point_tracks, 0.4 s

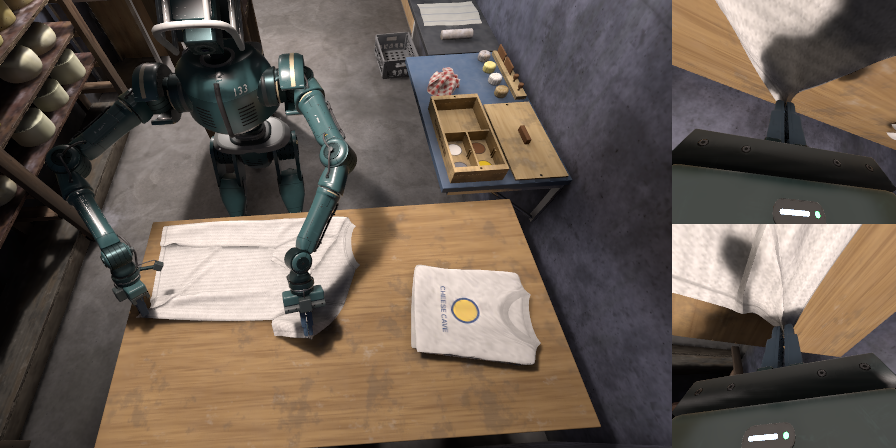R -588 265 1041, 5 85 52, 75 32 -58, 4. L -78 298 955, 11 97 23, 97 -15 20, 2. Base. Camera 1060, -3 -52 -85
0: (127.9, 279.7, 0.978)
1: (140.6, 307.9, 1.048)
2: (143.9, 311.5, 1.034)
10: (301.5, 289.9, 0.928)
11: (311.0, 328.6, 0.957)
12: (303.1, 330.4, 0.953)
base: (0.000, 0.000, 0.000)

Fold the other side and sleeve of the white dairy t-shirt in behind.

0: (129.2, 286.2, 0.982)
1: (141.2, 314.5, 1.050)
2: (144.8, 318.5, 1.034)
10: (302.5, 302.0, 0.939)
11: (311.3, 341.2, 0.963)
12: (304.3, 342.7, 0.958)
